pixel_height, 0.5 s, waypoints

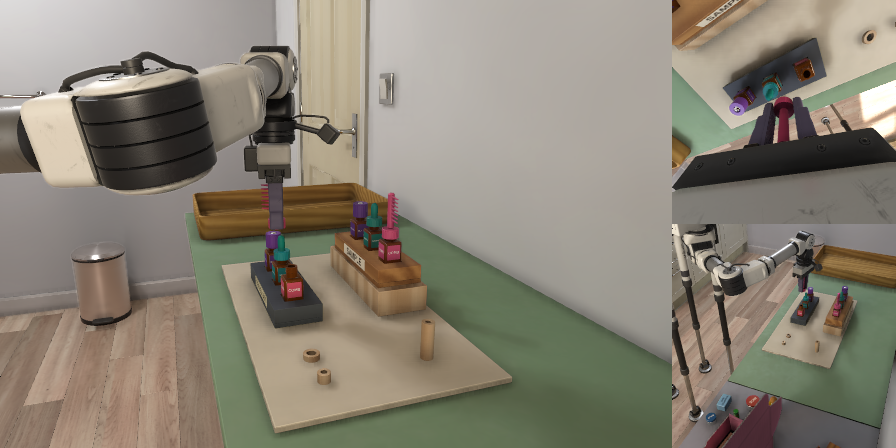R -94 202 762, 0 100 0, 11 0 -99, 26. Base. Camera 355, 0 27 96, 100 0 0

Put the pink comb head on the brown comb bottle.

R289243123500404499495 B500500500
